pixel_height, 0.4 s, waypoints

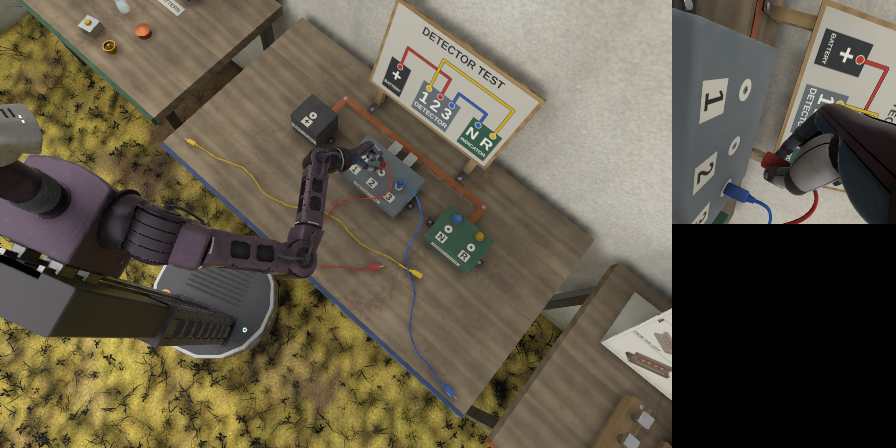R 135 1070 471, 81 48 -32, 37 0 93, 3, tips 15 27 105, 13 49 106, 5 38 52, -9 36 47, -18 35 43. Base. Camera 1204, 1 96 27, 100 -1 0

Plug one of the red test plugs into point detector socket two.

R381164132499500499497t500511496i502489496m500500500r500499499l500500500 B500500500
